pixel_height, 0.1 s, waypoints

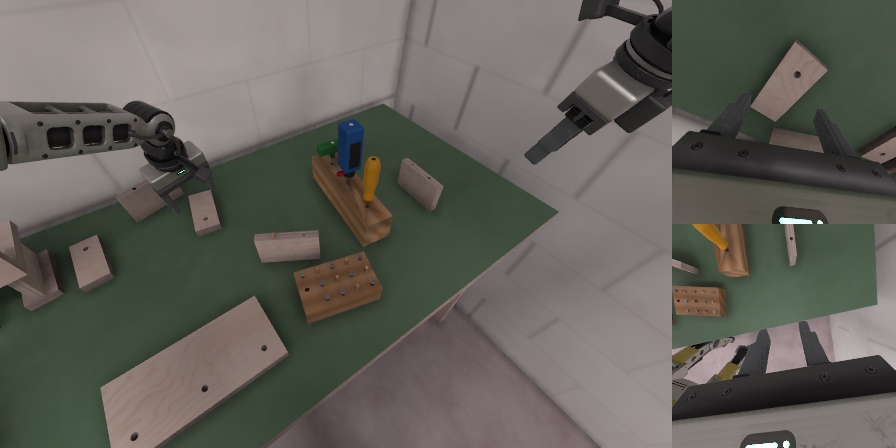R 291 234 335, -14 96 26, 82 -4 57, 38. L -329 463 474, -8 98 19, -67 9 -74, 82. Base. Head 0 50. Camera 538, 0 77 64, 100 0 0

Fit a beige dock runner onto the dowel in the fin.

R547146304499499500500 L194195062501519506500 B500500500 E505500
